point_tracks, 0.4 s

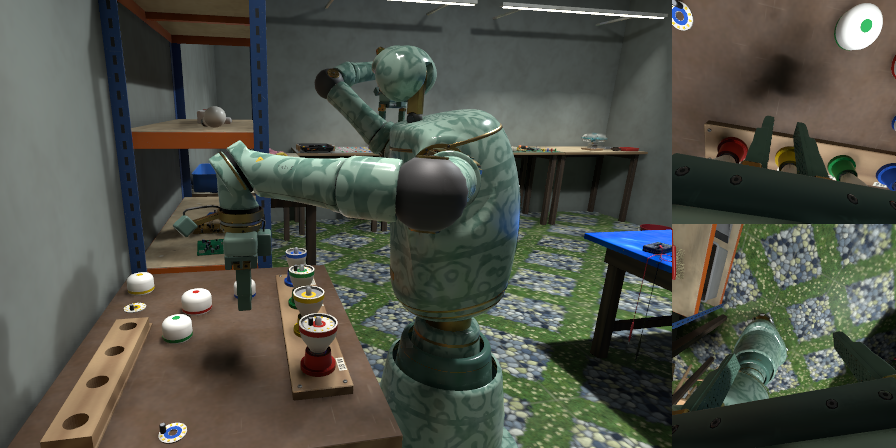R 201 -343 1516, -2 97 26, 65 -18 74, 110. L -149 122 689, -1 96 28, -16 -28 95, 24. Base. Camera 411, 2 -96 -27
0: (392.4, 93.3, 1.485)
1: (380.2, 128.3, 1.468)
2: (400.2, 127.7, 1.564)
10: (240.6, 227.1, 0.656)
11: (244.6, 291.2, 0.710)
12: (243.5, 303.3, 0.668)
base: (0.000, 0.000, 0.000)

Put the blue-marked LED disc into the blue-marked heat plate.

0: (392.3, 93.3, 1.485)
1: (380.2, 128.4, 1.468)
2: (400.1, 127.7, 1.564)
10: (198.8, 259.4, 0.572)
11: (207.5, 329.5, 0.626)
12: (201.4, 346.0, 0.584)
